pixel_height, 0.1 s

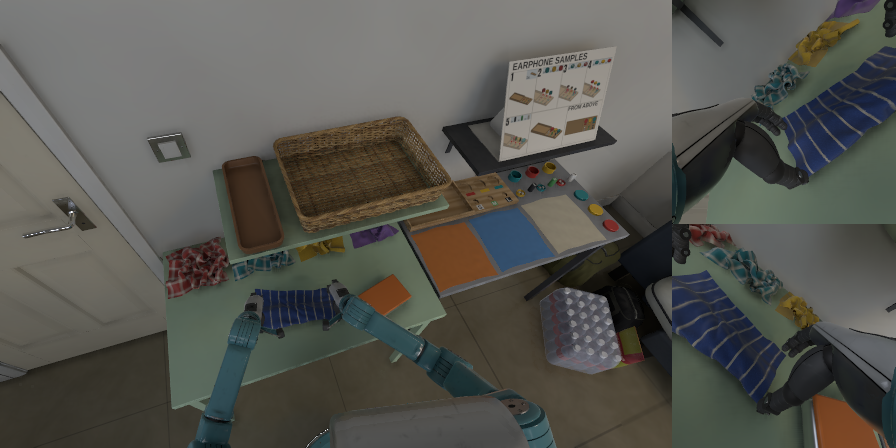R 57 1039 416, -7 100 1, -24 -3 97, 83, tips 15 -3 125, 21 96 125, 4 96 125. L -176 1038 370, 3 100 4, 19 3 -98, 72, tips 15 -3 124, 21 -90 126, 4 -90 125. Base. Camera 1095, 5 81 58, 100 -6 0

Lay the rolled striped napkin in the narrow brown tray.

R333303056500500500501t500500500i500500500m500500500 L259315058500500500501t500500500i500499500m500499500
